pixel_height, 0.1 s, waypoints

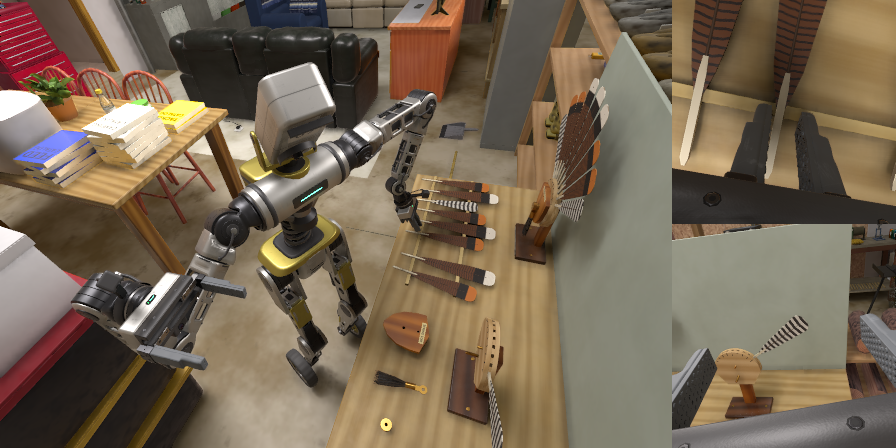R -217 427 234, 97 7 -24, -23 -11 -97, 110. L 227 958 902, 43 89 -16, -36 0 -93, 20. Base. Camera 1015, -7 71 70, 99 10 0

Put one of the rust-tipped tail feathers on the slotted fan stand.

R218322587 L416230028500500500500 B500500500
